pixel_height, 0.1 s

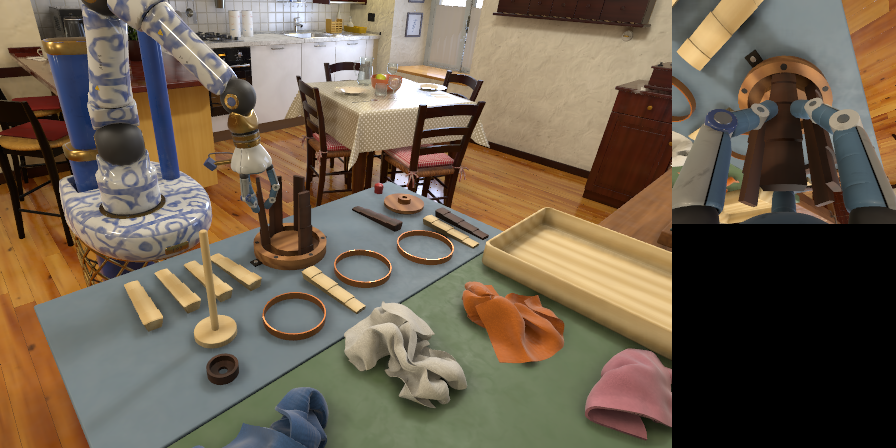R -164 462 914, 13 99 1, 35 -6 94, 16, tips 0 -16 147, 14 8 147, -14 7 148. Base. Camera 598, 2 49 87, 100 -4 0

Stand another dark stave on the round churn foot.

R258203134500500500485t500505498i492502498m516490490 B500500500
